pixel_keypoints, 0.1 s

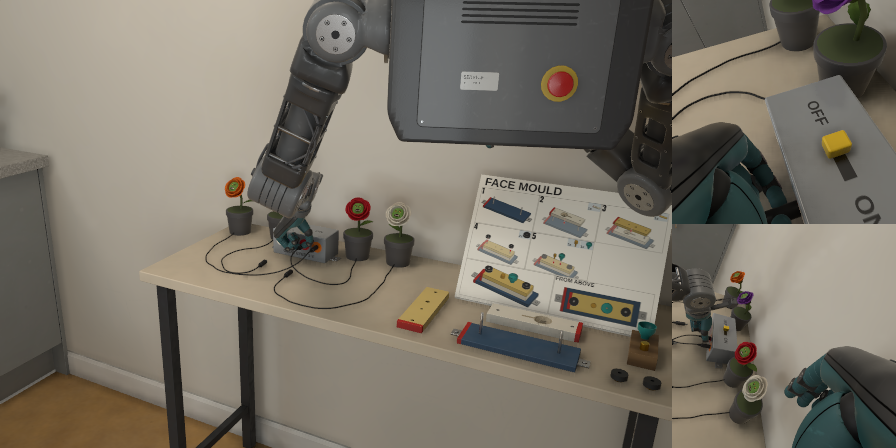R 288 -185 1368, -2 94 33, -50 -29 82, 96, tips 15 -12 123, 21 106 124, 4 106 125, -13 107 122. L -86 68 1684, 41 79 45, 87 -18 -46, 0, tips 16 -37 106, 18 -57 108, 7 -45 63, -10 -43 56. Camera 661, 2 -94 -33

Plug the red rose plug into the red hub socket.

R638284500 L445484498469537498462539498t505478485i505521484m500500500r500500500
